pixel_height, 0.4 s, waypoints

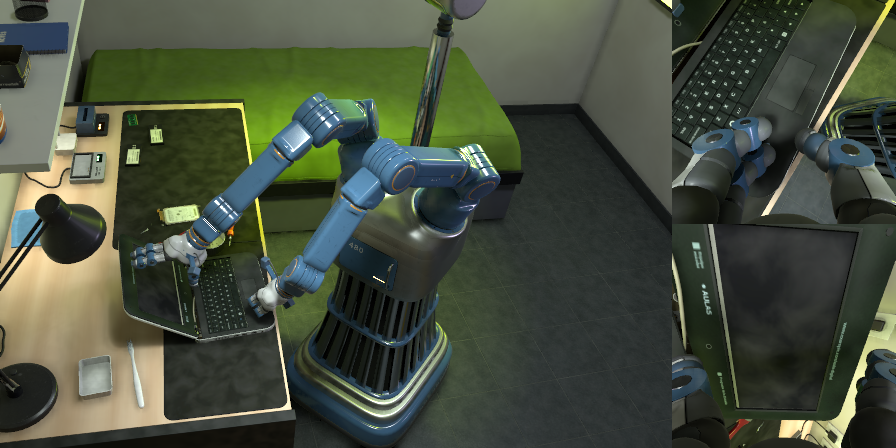R -305 1197 1122, -62 76 -19, -73 -65 -21, 115, tips 0 -84 108, 15 82 110, -16 82 110. L -60 1272 1117, -41 84 36, 69 3 72, 19, tips 0 22 116, 15 -20 117, -15 -20 117. Camera 1324, 6 67 74, 100 -9 0

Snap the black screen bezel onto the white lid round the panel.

R170266141501500500500t500500500i500500500m500501499 L266303037502500498512i500500500m479479503
